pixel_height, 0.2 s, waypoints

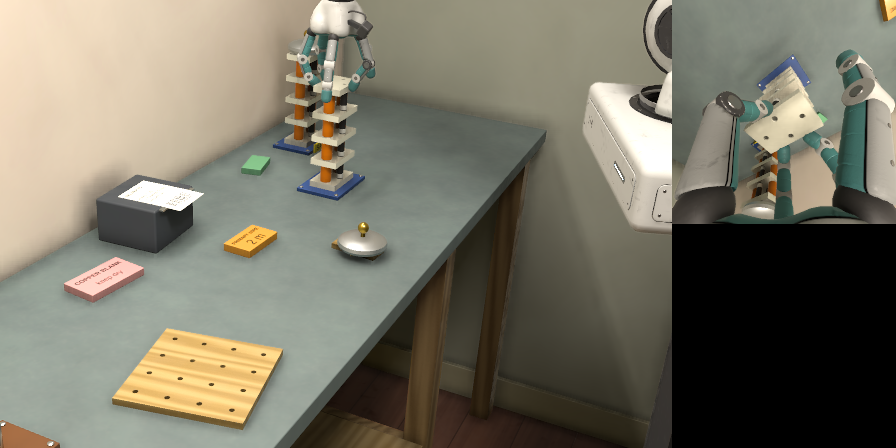R 22 468 1597, 0 100 1, -89 0 45, 52, tips 0 -34 146, 89 -29 145, 19 27 145, -20 28 146, -89 -29 145. Camera 673, 2 43 90, 100 -5 0

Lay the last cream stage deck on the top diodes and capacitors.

R335082201500500500485t500527486i501499500m492478490r509475488l500500500
